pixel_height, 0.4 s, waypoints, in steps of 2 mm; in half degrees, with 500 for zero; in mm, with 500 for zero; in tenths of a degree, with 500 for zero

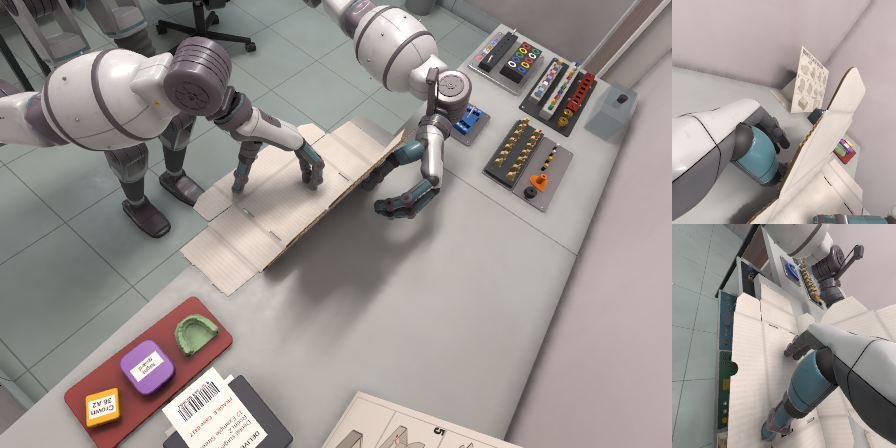R -7 625 462, 6 96 -26, 96 1 27, 119, tips 21 -14 152, 30 124 154, 6 130 155. L 184 576 423, -81 44 -39, -44 -1 90, 27, tips 21 -35 153, 30 -82 155, 6 -82 155. Base. Camera 1498, 15 85 51, 98 -18 0

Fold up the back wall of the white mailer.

R273182431499496506498t500500500i505492503m500500500 L377191460500498500501t500501500i500500500m500500500
